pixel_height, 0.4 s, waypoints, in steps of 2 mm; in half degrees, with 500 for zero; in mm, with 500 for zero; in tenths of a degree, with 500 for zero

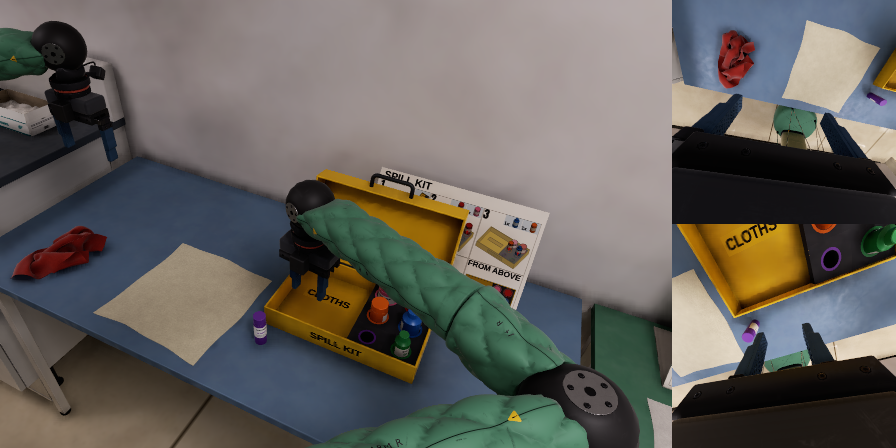R -15 677 660, 1 100 0, 86 0 -51, 50. L -493 498 869, 0 100 0, 91 0 -40, 110. Base. Camera 1634, 4 61 79, 100 -6 0

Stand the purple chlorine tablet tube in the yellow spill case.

R265284472500506500500 L089146568 B500500500
